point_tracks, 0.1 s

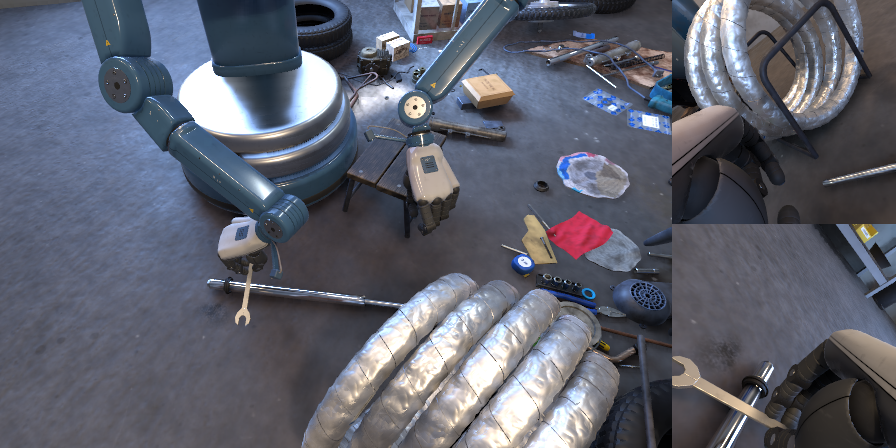R -229 112 1095, 3 47 88, -100 -7 7, 6, tips 22 52 176, 34 79 179, 9 79 177, -14 61 79, -31 59 72. L 206 0 1029, 6 74 67, -23 -65 73, 14, tips 24 -42 155, 24 -92 157, 9 -61 105, -14 -57 94, -30 -55 85. Camera 1002, -3 -64 -77
0: (238.2, 246.5, 0.989)
1: (253.7, 265.6, 1.094)
2: (244.1, 264.9, 1.096)
3: (0.022, 0.052, 0.176)
4: (0.034, 0.079, 0.179)
5: (0.009, 0.079, 0.177)
6: (-0.014, 0.061, 0.079)
7: (-0.031, 0.059, 0.072)
10: (421.5, 184.5, 0.948)
11: (414.9, 218.5, 1.041)
12: (420.0, 227.2, 1.017)
13: (0.024, -0.042, 0.155)
14: (0.024, -0.092, 0.157)
15: (0.009, -0.061, 0.105)
16: (-0.014, -0.057, 0.094)
17: (-0.030, -0.055, 0.085)

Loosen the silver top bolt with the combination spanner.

0: (236.0, 244.2, 0.983)
1: (250.8, 263.8, 1.088)
2: (243.4, 263.2, 1.090)
3: (0.024, 0.079, 0.165)
4: (0.030, 0.064, 0.173)
5: (0.008, 0.067, 0.171)
7: (-0.030, 0.059, 0.072)
10: (421.5, 184.6, 0.948)
11: (415.0, 218.7, 1.041)
12: (420.0, 227.3, 1.017)
15: (0.008, -0.062, 0.105)
16: (-0.014, -0.057, 0.093)
